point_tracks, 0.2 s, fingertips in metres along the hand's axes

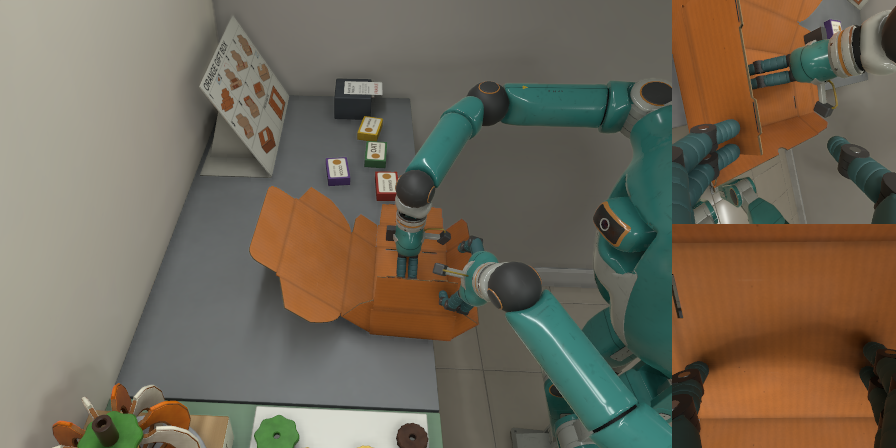R 146 107 1225, -1 74 67, -6 67 -74, 126, tips 0 -75 146, 12 74 146, -12 74 147. L 219 89 1026, -13 0 99, 28 -96 4, 75, tips 0 46 146, 12 -45 146, -12 -46 146. Base. Camera 920, 0 -74 -67
0: (408.1, 232.1, 1.145)
1: (401.8, 248.7, 1.279)
2: (403.5, 298.4, 1.171)
3 thumb: (0.000, -0.075, 0.146)
4 index: (0.012, 0.074, 0.146)
5 middle: (-0.012, 0.074, 0.147)
10: (481.7, 278.4, 0.907)
11: (463.0, 246.7, 1.027)
12: (448.8, 297.0, 1.024)
13 thumb: (0.000, 0.046, 0.146)
14 index: (0.012, -0.045, 0.146)
15 middle: (-0.012, -0.046, 0.146)
base: (0.000, 0.000, 0.000)

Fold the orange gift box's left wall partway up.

0: (407.7, 235.3, 1.155)
1: (402.1, 253.5, 1.286)
2: (403.8, 299.6, 1.184)
3 thumb: (0.000, -0.072, 0.147)
4 index: (0.012, 0.073, 0.147)
5 middle: (-0.012, 0.073, 0.147)
10: (483.1, 305.6, 0.867)
11: (463.6, 269.4, 0.987)
12: (448.8, 321.7, 0.984)
14 index: (0.012, -0.046, 0.147)
15 middle: (-0.012, -0.045, 0.147)
